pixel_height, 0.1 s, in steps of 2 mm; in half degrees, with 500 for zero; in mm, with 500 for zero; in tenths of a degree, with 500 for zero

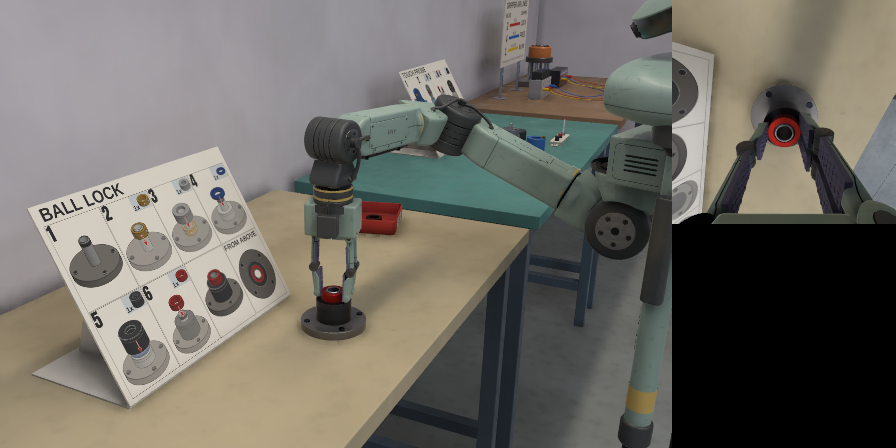R -4 490 1116, 0 100 0, 97 0 -23, 38. Base. Camera 1423, 0 32 95, 100 0 0

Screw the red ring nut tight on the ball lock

R332285466500501500510 B500500500
